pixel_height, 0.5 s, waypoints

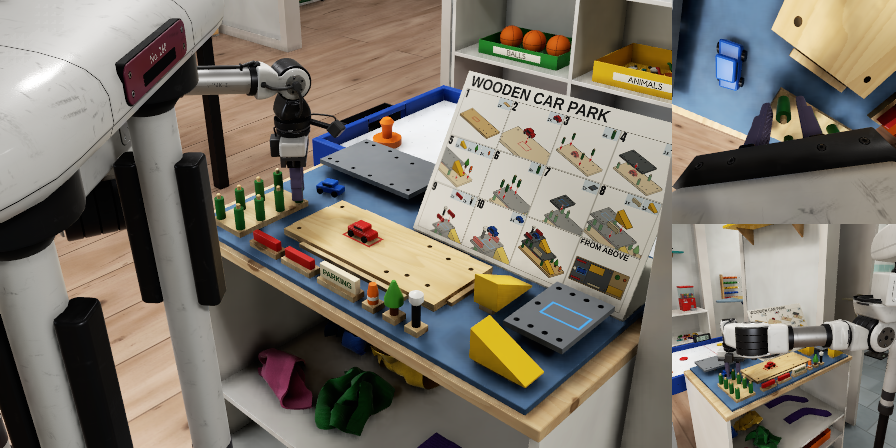R -105 708 1409, 0 100 0, -2 0 -100, 34. Base. Camera 757, -2 49 87, 100 4 0

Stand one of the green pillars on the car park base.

R297188049500500500466
